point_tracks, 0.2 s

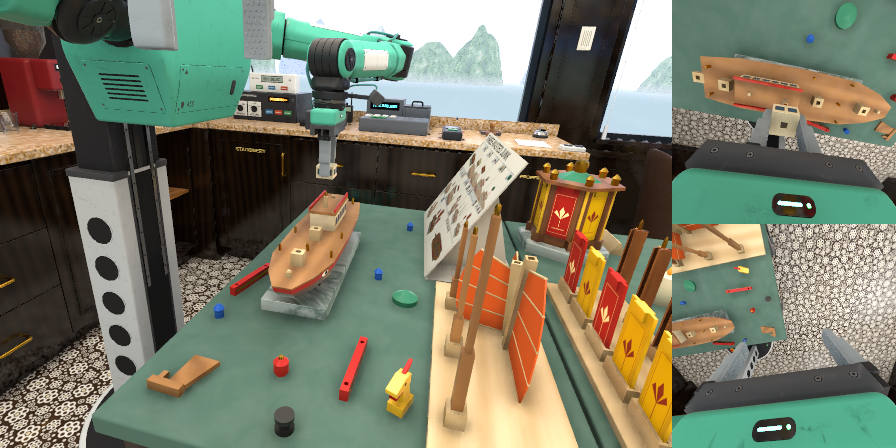R -76 -121 247, -5 93 37, -25 35 -90, 110. L -18 -116 797, -4 93 37, -21 35 -91, 35. Base. Camera 1200, 4 -93 -36
0: (200.8, -217.9, 0.203)
1: (259.5, 42.4, 0.306)
2: (145.8, 21.3, 0.188)
10: (328.5, 107.0, 0.753)
11: (323.0, 170.2, 0.772)
12: (329.3, 164.4, 0.823)
base: (0.000, 0.000, 0.000)

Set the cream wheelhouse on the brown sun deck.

0: (201.7, -217.7, 0.204)
1: (260.0, 42.0, 0.307)
2: (147.1, 20.7, 0.189)
10: (328.1, 113.8, 0.757)
11: (324.8, 174.5, 0.792)
12: (327.2, 172.2, 0.810)
base: (0.000, 0.000, -0.001)
